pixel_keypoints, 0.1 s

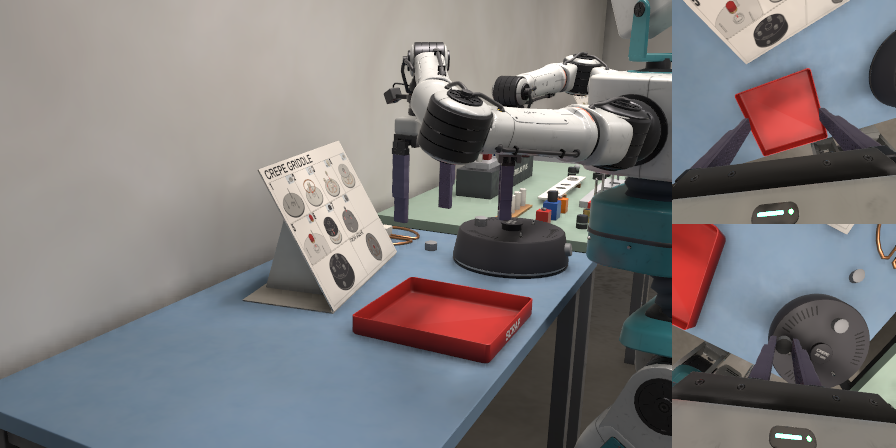R 363 -25 1571, 1 97 25, 14 -25 96, 28. L 158 -28 1304, 0 97 25, 66 -19 73, 128. Base. Camera 502, 0 -97 -25

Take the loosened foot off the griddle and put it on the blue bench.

R649400492644484502648481483 L586393498607481498559503498 B500500500
